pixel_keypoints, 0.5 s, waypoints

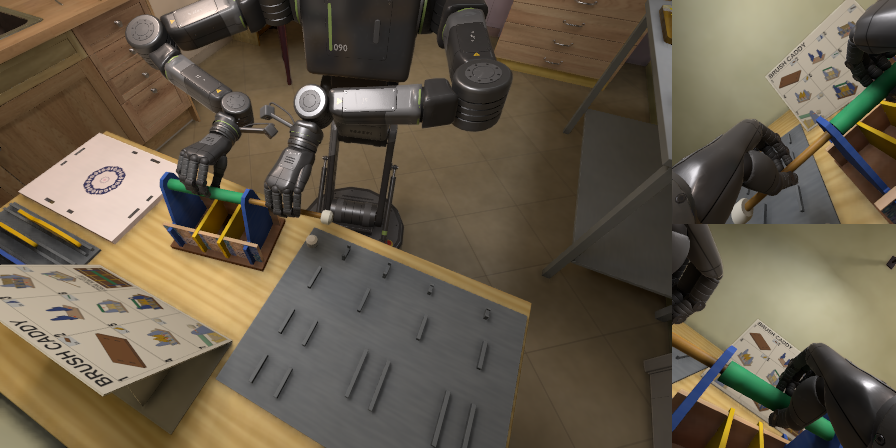R -289 -62 692, -23 95 20, -24 14 -96, 20, tips 9 7 125, 20 41 115, 5 43 111, -10 43 111, -24 50 106. L -115 -26 675, -9 78 62, 41 -54 74, 4, tips 15 -26 127, 21 -46 119, 5 -44 115, -11 -42 111, -26 -53 107. Base. Camera 720, -1 -57 -82

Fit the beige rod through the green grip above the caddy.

R376374499372456490364457510t499518499i500495496m500494495r500499499l499501501 L418397514424470509419475516t502476494i499507496m501506496r500500500l501500500 B500500500
